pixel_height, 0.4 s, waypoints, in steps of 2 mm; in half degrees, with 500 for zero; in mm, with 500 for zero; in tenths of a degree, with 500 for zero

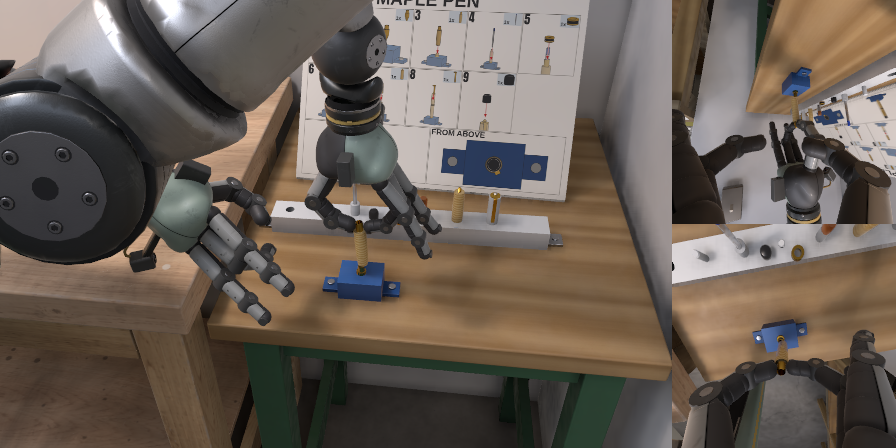R 13 488 618, 4 100 -3, 97 -5 -24, 8, tips 0 -16 129, 23 84 143, 0 10 131, -23 79 145. L -90 451 567, 80 57 20, -19 -8 98, 36, tips 0 28 129, 23 -103 129, 0 -26 130, -23 -103 129. Base. Camera 1405, -2 61 79, 100 4 0

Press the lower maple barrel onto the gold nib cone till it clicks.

R361231457503500506492t500510494i500504497m500484490r500500500 L270236477500500500500t500499500i500500501m500500500r500500501 B500500500
